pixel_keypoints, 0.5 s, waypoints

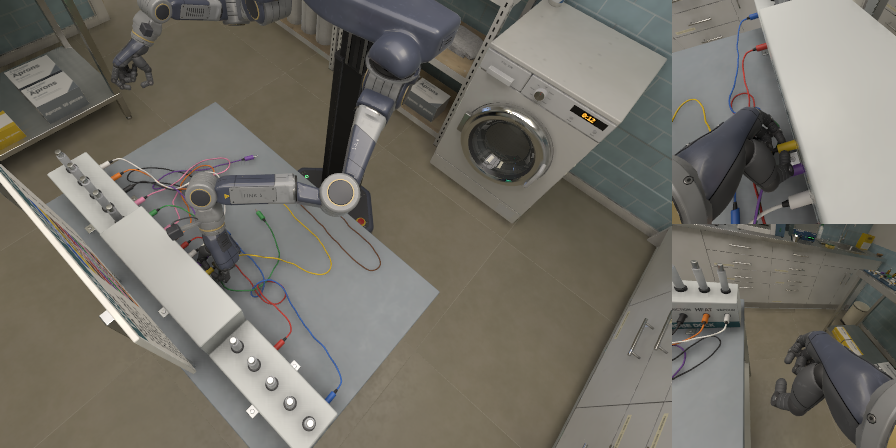R -588 -397 1125, 4 78 62, -95 22 -22, 14, tips 17 26 106, 17 68 108, 7 43 74, -10 40 66, -21 39 60. L -321 124 965, -51 55 66, -74 -67 -2, 4, tips 16 -33 106, 18 -59 108, 7 -45 63, -10 -43 56, -22 -41 51. Base. Camera 982, 10 -47 -88

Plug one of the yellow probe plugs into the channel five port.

R280242516308299523295307516t500500500i500500500m499500500r500499500l500500500 L391532488371562489380575489t502505501i499493500m500501509r500501504l501502505 B500500500
